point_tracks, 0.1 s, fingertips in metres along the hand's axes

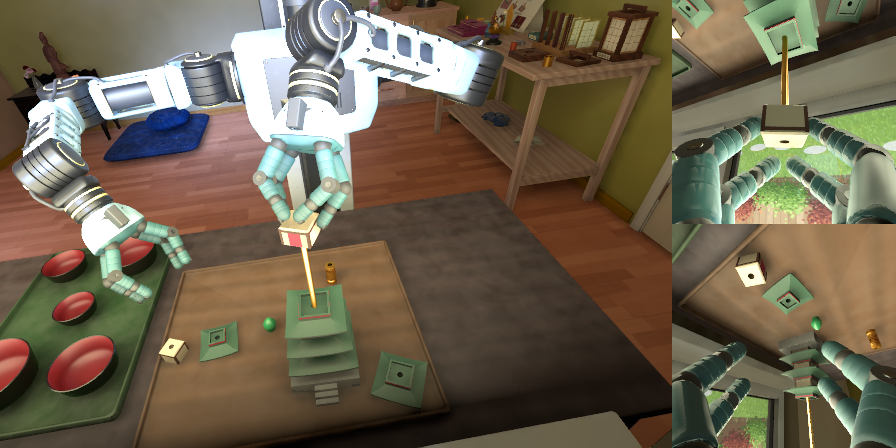R -285 84 576, 61 75 23, 45 -58 68, 64, tips 18 -40 131, 19 40 131, -19 40 131, -19 -39 131. L -45 -11 424, -12 99 1, 95 12 -28, 32, tips 18 25 131, 19 -24 131, -19 -10 127, -19 10 127. Base. Camera 567, -8 -78 -62
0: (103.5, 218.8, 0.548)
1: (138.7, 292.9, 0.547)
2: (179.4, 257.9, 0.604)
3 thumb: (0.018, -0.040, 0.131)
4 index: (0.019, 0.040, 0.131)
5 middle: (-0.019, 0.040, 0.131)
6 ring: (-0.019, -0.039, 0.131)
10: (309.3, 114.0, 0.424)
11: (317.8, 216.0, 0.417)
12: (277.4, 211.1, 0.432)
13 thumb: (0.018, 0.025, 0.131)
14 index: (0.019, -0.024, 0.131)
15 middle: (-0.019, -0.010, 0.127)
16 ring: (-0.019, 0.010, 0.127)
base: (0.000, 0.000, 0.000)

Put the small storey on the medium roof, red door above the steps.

0: (103.5, 218.8, 0.548)
1: (138.9, 292.8, 0.548)
2: (179.3, 258.1, 0.604)
4 index: (0.019, 0.039, 0.131)
5 middle: (-0.019, 0.039, 0.131)
10: (311.6, 139.0, 0.445)
11: (315.3, 235.7, 0.440)
12: (287.3, 232.3, 0.450)
13 thumb: (0.019, 0.015, 0.128)
14 index: (0.019, -0.007, 0.126)
